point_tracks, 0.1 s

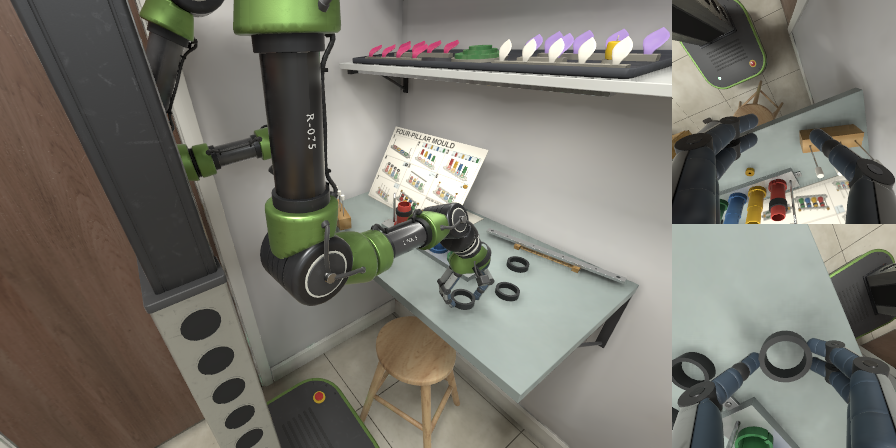R 311 176 788, 8 85 51, -99 13 -6, 49, tips 0 -33 145, 12 33 147, -12 33 146. L -96 -81 1013, 14 80 58, -9 -57 82, 56, tips 0 37 145, 12 -36 147, -12 -37 147. Base. Camera 1484, -8 -85 -52
0: (469.2, 255.8, 0.726)
1: (476.3, 293.2, 0.790)
2: (449.0, 297.3, 0.786)
3: (0.000, -0.033, 0.145)
4: (0.012, 0.033, 0.147)
5: (-0.012, 0.033, 0.146)
10: (296.2, 162.2, 0.944)
11: (304.2, 191.2, 1.044)
12: (304.5, 203.5, 0.982)
13: (0.000, 0.037, 0.145)
14: (0.012, -0.036, 0.147)
15: (-0.012, -0.037, 0.147)
base: (0.000, 0.000, 0.000)

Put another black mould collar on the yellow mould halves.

0: (469.0, 250.1, 0.725)
1: (472.8, 288.1, 0.790)
2: (451.4, 291.5, 0.786)
3: (0.000, -0.022, 0.143)
4: (0.012, 0.023, 0.145)
5: (-0.012, 0.024, 0.145)
10: (296.1, 162.3, 0.944)
11: (304.1, 191.2, 1.044)
12: (304.5, 203.5, 0.982)
15: (-0.012, -0.036, 0.147)
